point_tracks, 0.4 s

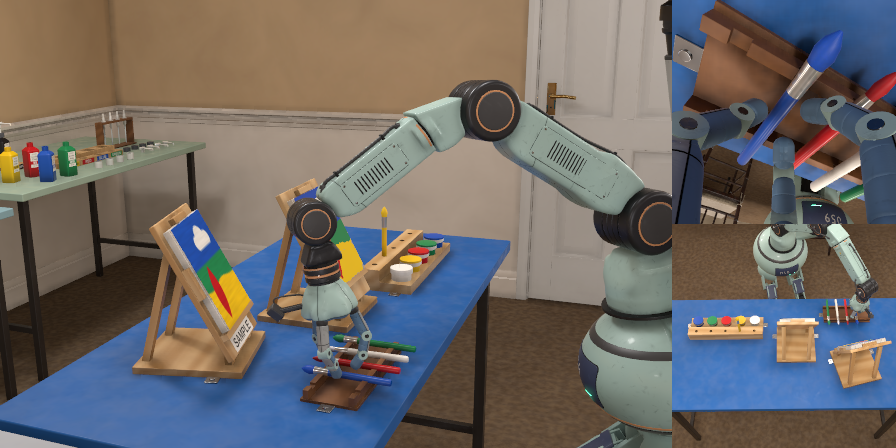R 9 238 1342, 19 96 18, 37 -24 90, 29, tips 0 -23 147, 20 11 147, -20 11 147. Base. Camera 608, -1 -97 -25
0: (326.2, 296.2, 1.320)
1: (334.7, 369.2, 1.319)
2: (345.4, 357.4, 1.364)
3: (0.000, -0.023, 0.147)
4: (0.020, 0.011, 0.147)
5: (-0.020, 0.011, 0.147)
base: (0.000, 0.000, 0.000)

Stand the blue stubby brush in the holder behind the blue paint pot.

0: (326.7, 302.0, 1.322)
1: (335.0, 374.9, 1.322)
2: (345.7, 363.0, 1.366)
